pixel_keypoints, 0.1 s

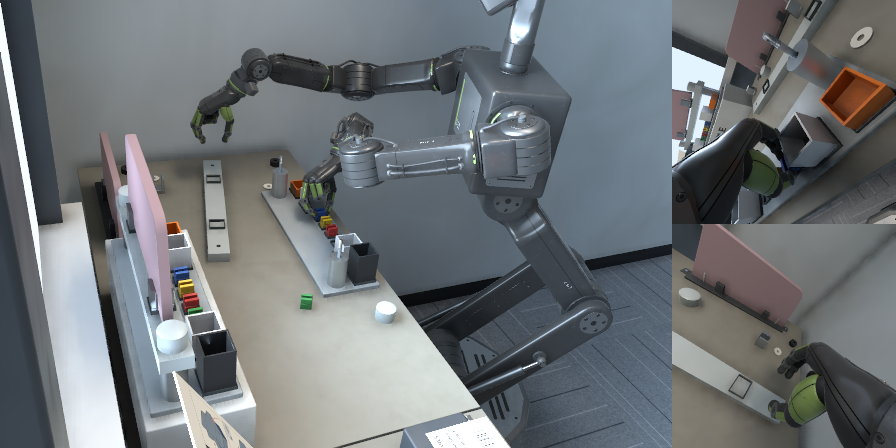R -319 -226 1708, -11 84 53, -98 1 -21, 41, tips 15 19 124, 23 75 126, 7 75 125, -10 40 66, -22 39 59. L -40 -35 1631, 4 98 19, 92 -11 37, 19, tips 15 -29 124, 23 -64 125, 6 -63 125, -10 -43 56, -22 -41 51. Base. Camera 879, 10 -84 -53

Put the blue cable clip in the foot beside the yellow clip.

R378305500390370500364369499t500500500r500500500l500500500 L481407500491476501475480499t500503500i500497500m500498500r500500500l501500501 B500500500
